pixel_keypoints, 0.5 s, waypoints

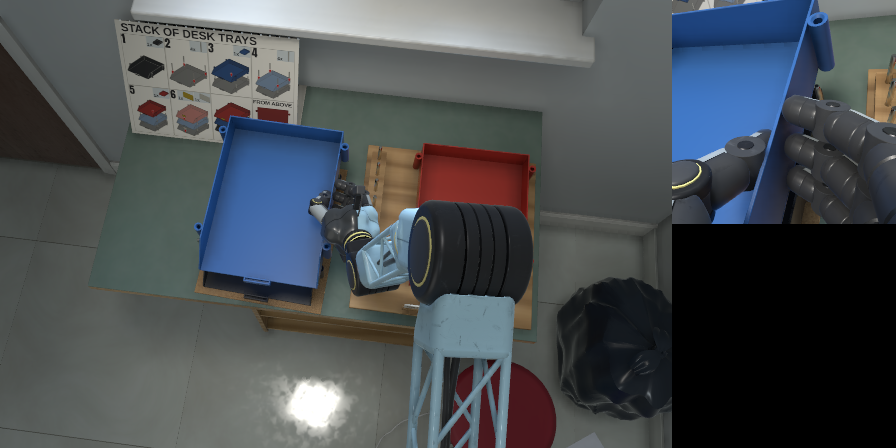R -5 -54 1423, -26 -50 83, 95 5 32, 0, tips 0 -13 176, 30 7 177, 0 10 178, -30 13 178. Camera 1522, 0 -34 -94

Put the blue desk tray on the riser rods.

R504507508484464507493465507t500521489i500499499m500490496r500486495
